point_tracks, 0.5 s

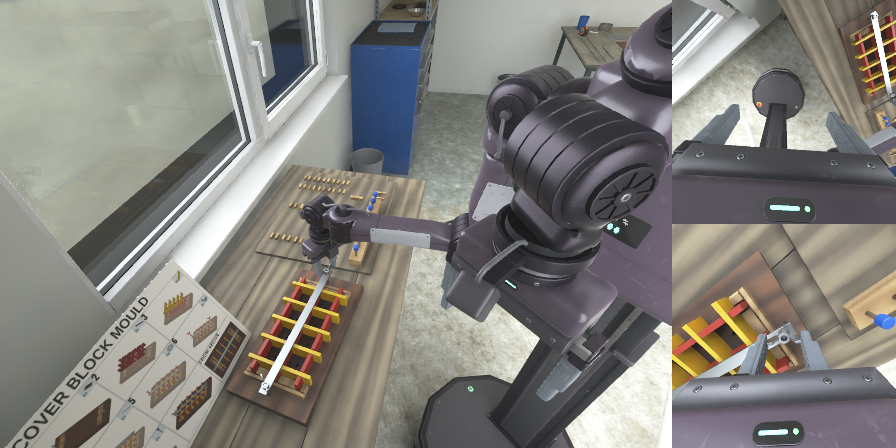R -29 123 1004, 5 74 67, 76 -47 46, 41. L 163 116 359, 6 75 66, -55 -53 65, 110. Base. Camera 854, -5 -75 -66
0: (321.7, 236.0, 0.924)
1: (316.7, 271.7, 0.990)
2: (333.0, 260.6, 1.018)
10: (531.7, 256.1, 0.280)
11: (446.9, 293.9, 0.401)
12: (554.9, 389.6, 0.317)
base: (0.000, 0.000, 0.000)

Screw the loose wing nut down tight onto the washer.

0: (321.9, 236.1, 0.924)
1: (316.6, 264.3, 1.011)
2: (333.3, 268.3, 0.997)
10: (532.0, 256.1, 0.279)
11: (447.1, 293.9, 0.401)
12: (555.1, 389.5, 0.317)
